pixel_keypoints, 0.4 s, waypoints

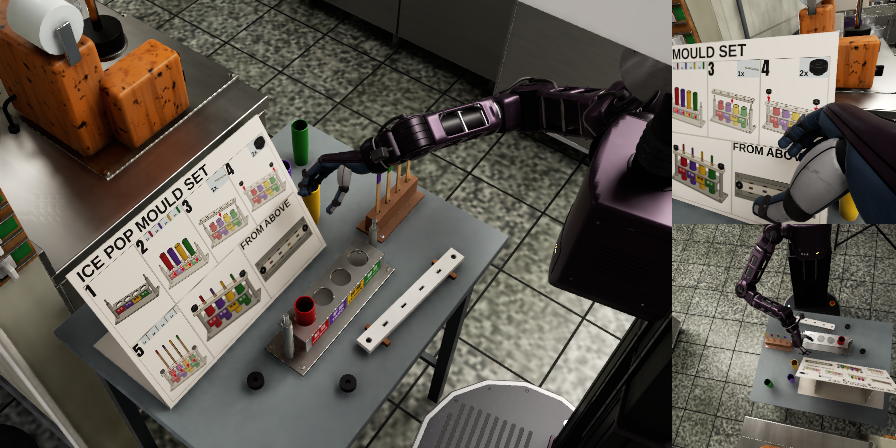R -34 -45 1312, -47 86 18, -78 -51 37, 50, tips 12 8 105, 17 71 105, 3 71 105, -10 71 102, -23 73 91. Base. Camera 1220, 1 -60 -80

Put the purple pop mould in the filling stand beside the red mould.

R504317547486415549462389548t500500500i500500500m500500500r500500500l499500500 B500500500
